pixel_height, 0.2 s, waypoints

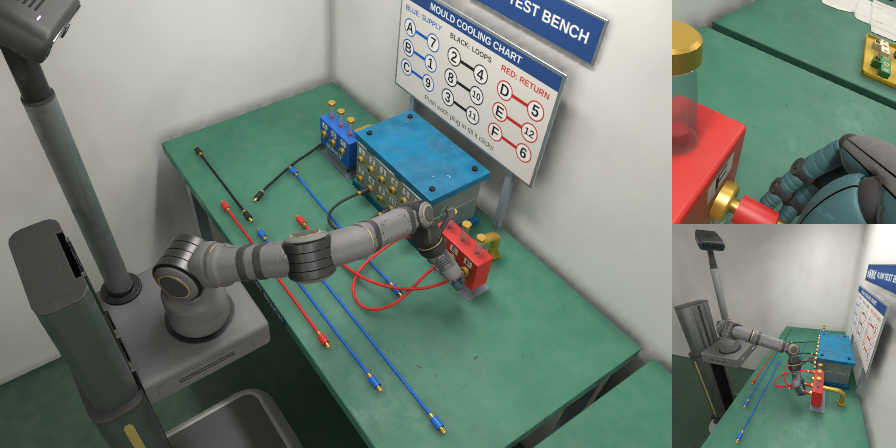R 275 1098 881, 26 90 35, 45 21 -87, 11, tips 13 25 104, 21 50 106, 5 48 105. Base. Camera 1190, 0 72 69, 100 0 0

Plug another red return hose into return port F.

R453276092500500500489t502519494i497489495m500492496 B500500500
